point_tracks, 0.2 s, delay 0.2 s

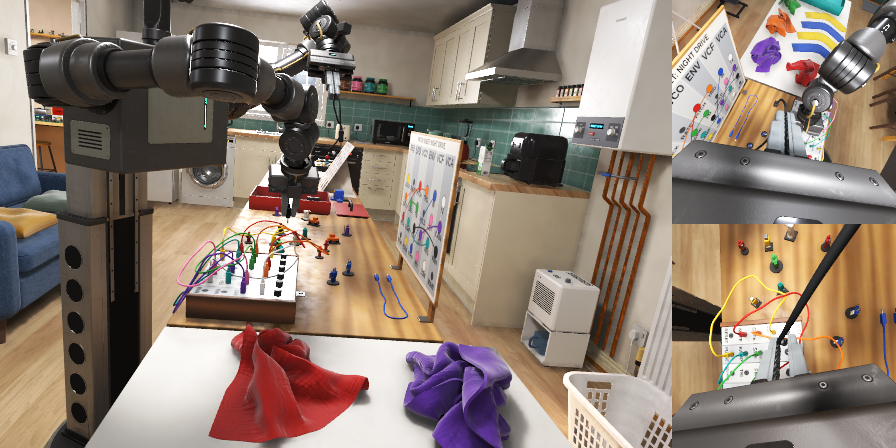R -114 -32 1106, -18 72 67, 98 4 22, 12. L -5 -306 1072, 8 86 -50, -97 -4 -23, 2. Base. Camera 1215, 10 -97 -23
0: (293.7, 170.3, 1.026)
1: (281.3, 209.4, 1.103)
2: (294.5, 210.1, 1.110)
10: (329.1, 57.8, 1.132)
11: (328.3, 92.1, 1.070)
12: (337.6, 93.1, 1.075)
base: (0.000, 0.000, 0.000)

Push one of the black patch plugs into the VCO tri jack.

0: (266.5, 175.1, 0.979)
1: (246.4, 216.2, 1.042)
2: (254.2, 215.6, 1.054)
10: (340.9, 101.4, 1.157)
11: (324.9, 135.5, 1.099)
12: (333.1, 136.4, 1.094)
